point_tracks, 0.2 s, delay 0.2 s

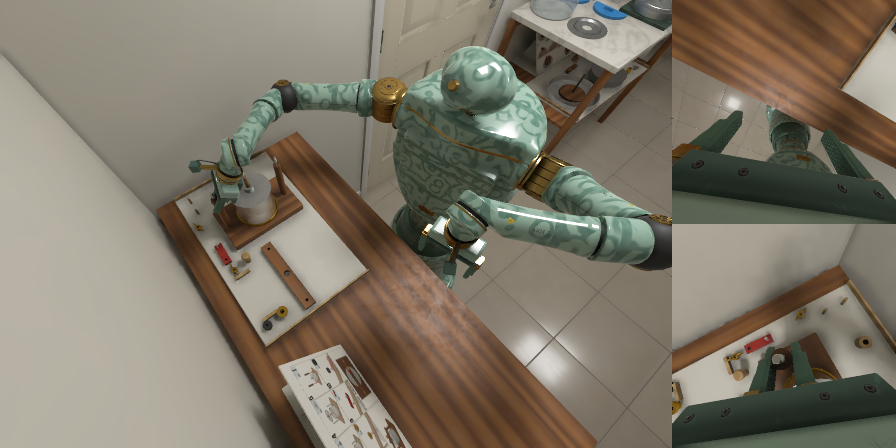R -350 -56 1002, -47 60 65, -38 -80 46, 21. L 259 83 816, 3 49 87, -79 -52 32, 110. Base. Camera 1004, -2 -49 -87
0: (226.1, 175.8, 0.923)
1: (217.0, 209.4, 0.992)
2: (214.0, 198.5, 1.011)
10: (457.7, 235.0, 0.712)
11: (419.7, 243.3, 0.837)
12: (468.4, 273.3, 0.796)
base: (0.000, 0.000, 0.000)

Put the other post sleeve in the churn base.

0: (226.9, 177.0, 0.928)
1: (217.1, 207.5, 1.002)
2: (215.6, 202.2, 1.011)
10: (457.9, 235.0, 0.712)
11: (419.8, 243.3, 0.837)
12: (468.5, 273.4, 0.796)
base: (0.000, 0.000, 0.001)
